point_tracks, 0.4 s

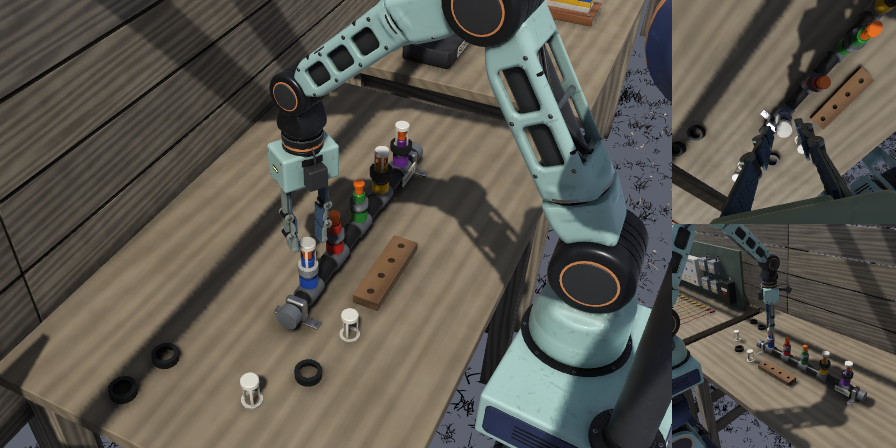R -49 17 1269, 1 76 65, 88 -32 36, 40. Base. Camera 1004, -1 -76 -65
0: (303.3, 175.5, 1.191)
1: (289.8, 238.8, 1.258)
2: (321.6, 227.2, 1.280)
base: (0.000, 0.000, 0.000)

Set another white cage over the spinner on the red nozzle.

0: (286.7, 187.0, 1.135)
1: (272.0, 253.0, 1.202)
2: (308.3, 239.7, 1.225)
